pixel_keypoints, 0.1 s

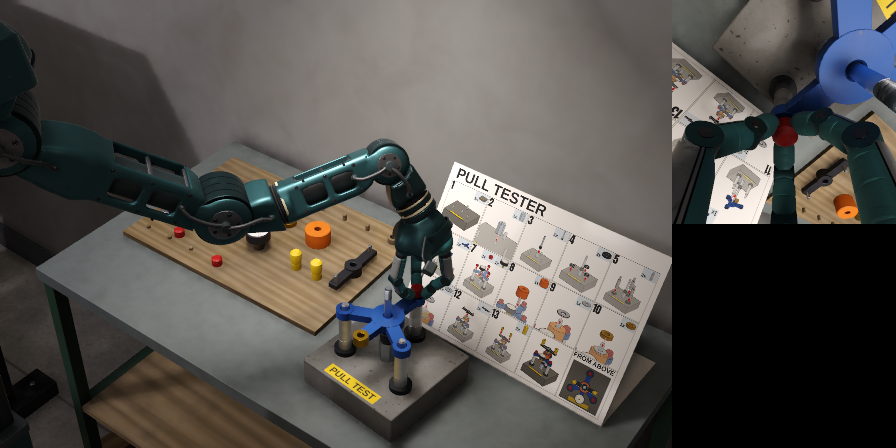R 136 107 1674, -2 79 62, -89 -30 35, 13, tips 0 -14 151, 13 8 151, -13 8 151. Base. Camera 1271, -1 -79 -61

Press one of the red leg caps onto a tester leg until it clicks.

R585522507592613505566598508t500530480i463479468m537479468 B500500500
